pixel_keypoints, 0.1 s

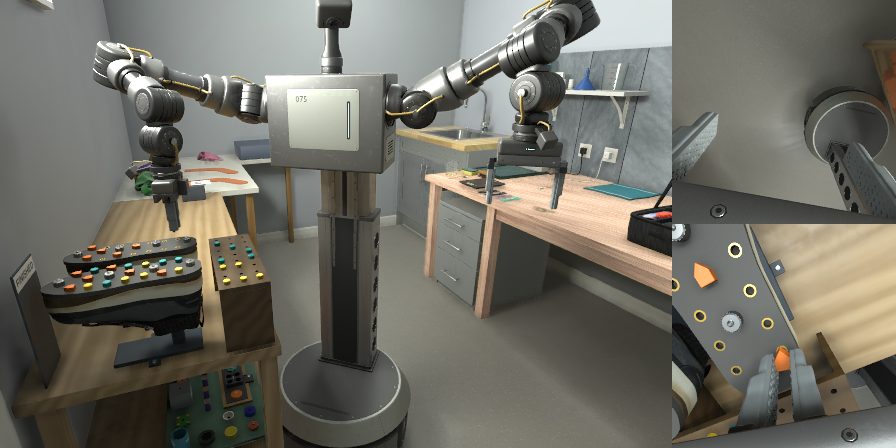R -403 1 1014, 2 94 34, -14 -34 93, 12. L 376 -49 825, 1 94 34, -95 -10 31, 110. Base. Camera 569, -1 -94 -34

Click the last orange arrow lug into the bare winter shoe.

R321431491329503497329500485 L691374500 B500500500
